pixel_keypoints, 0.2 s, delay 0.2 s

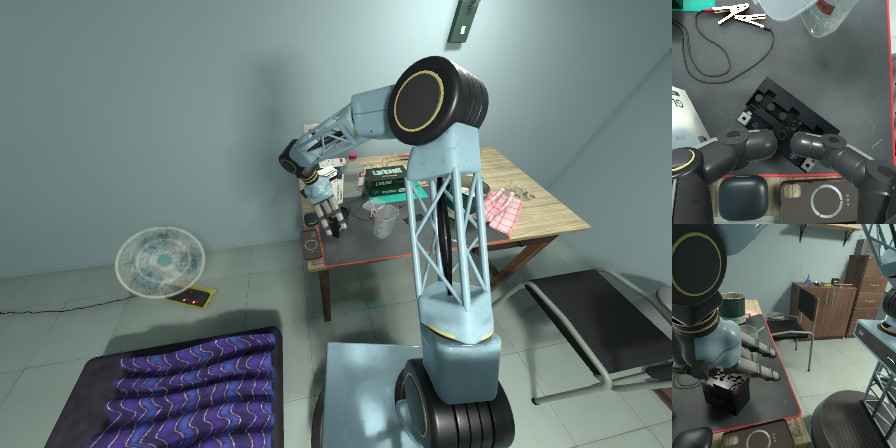R -6 -57 907, 45 57 69, 13 73 -68, 11, tips 0 -18 158, 30 125 157, 0 16 160, -30 125 157. Base. Head 2 48. Camera 1498, 0 -67 -74

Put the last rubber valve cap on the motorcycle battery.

R496443497498473507499483498t500500500i500500500m500500500r500500500 B500500500 E500500
